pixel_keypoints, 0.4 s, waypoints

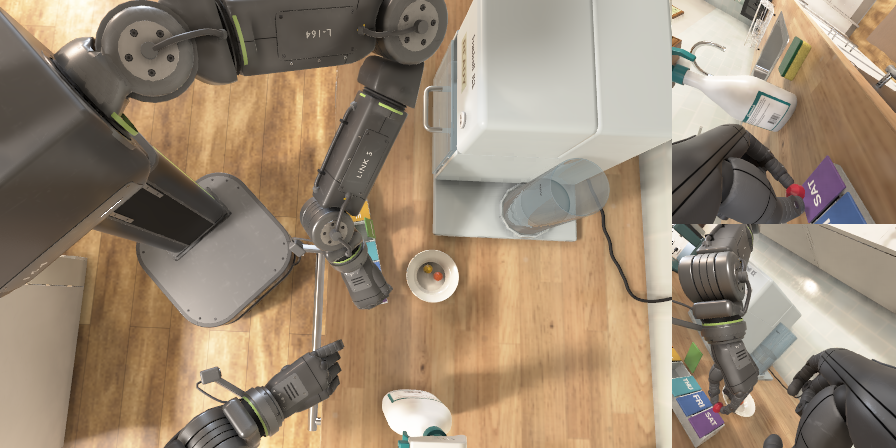R -18 194 703, 39 -12 91, 75 -54 -39, 25, tips 13 13 90, 13 66 91, 5 37 62, -8 33 55, -18 33 50. L 67 119 836, 38 16 91, -27 -92 27, 2, tips 13 -29 104, 13 -51 105, 5 -37 56, -8 -35 50, -18 -34 45. Camera 906, 1 -16 -99

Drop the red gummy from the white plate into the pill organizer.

R450740500476700501500678499t500499500i500500500m500500500r500500500l501499500 L484547522519557506519571508t500494498i501505498m500500500r500501501l501501501
